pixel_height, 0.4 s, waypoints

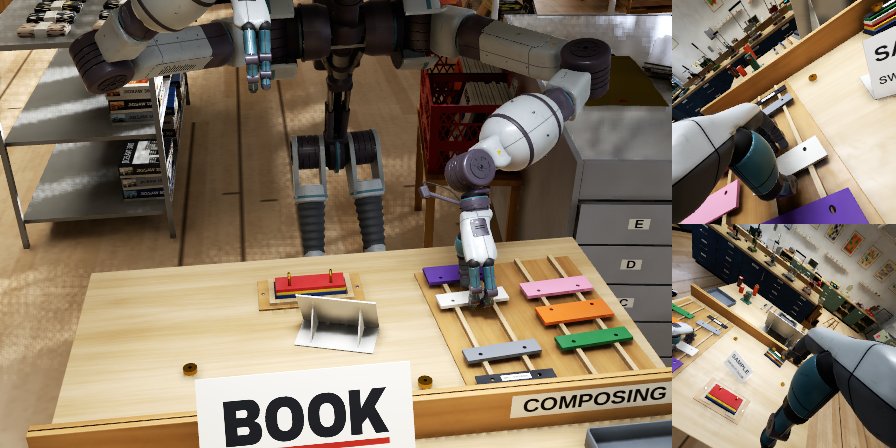R -160 525 1510, 0 100 0, 16 0 -99, 119, tips 21 -14 152, 30 130 154, 6 130 155. L 270 980 1403, 0 100 1, -20 -1 98, 50, tips 22 -23 153, 30 -93 155, 6 -95 154. Base. Camera 1022, -1 50 86, 100 2 0

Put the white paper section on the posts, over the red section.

R257068497 L469293031500500500502t500502500i500499500m500500500 B500500500
